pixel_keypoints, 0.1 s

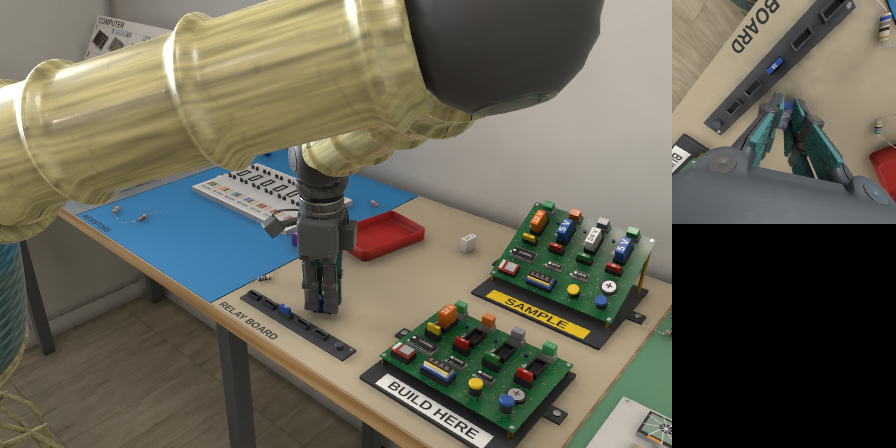R -20 111 927, 0 89 46, 21 -45 87, 12. Base. Camera 556, 0 -89 -46

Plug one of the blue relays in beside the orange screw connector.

R485500498484611500488596496 B500500500
